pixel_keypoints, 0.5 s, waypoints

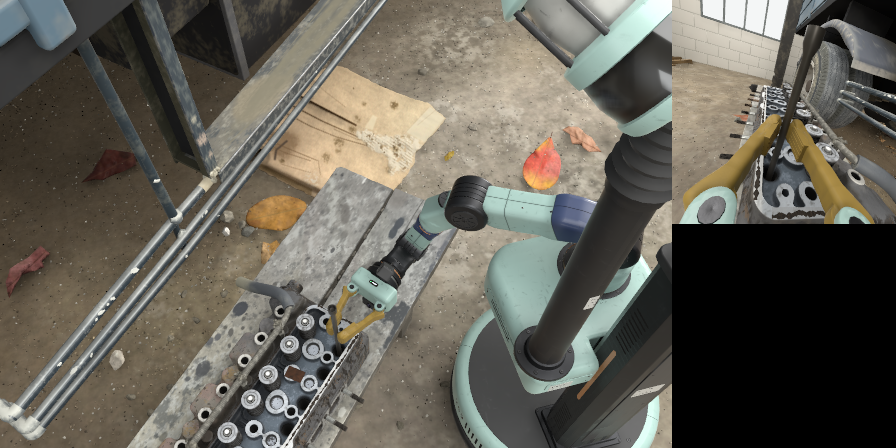R 4 192 1079, -64 67 -38, -77 -50 41, 9. Camera 1484, -7 -56 -83

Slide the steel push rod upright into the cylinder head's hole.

R542592509507667511497656509
